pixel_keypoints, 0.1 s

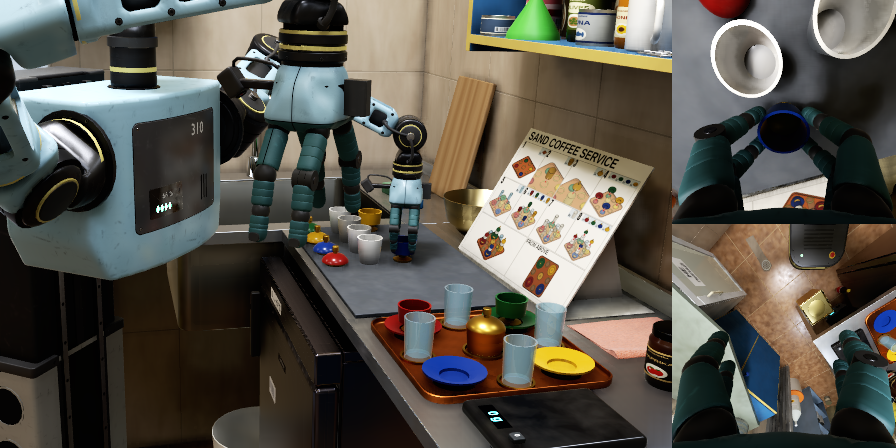R -25 -11 756, -3 96 27, 37 -23 90, 112, tips 19 -66 131, 19 66 131, -19 66 131, -19 -66 131. L 138 35 1681, -3 96 27, 14 -26 96, 36, tips 19 26 131, 19 -26 131, -19 -26 132, -19 25 131. Base. Camera 526, 3 -96 -27

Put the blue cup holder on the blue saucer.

R475283500t500500500i500500500m500500500r500500500 L569432498567514494566523503t500493498i500510497m500510497r500490497 B500500500
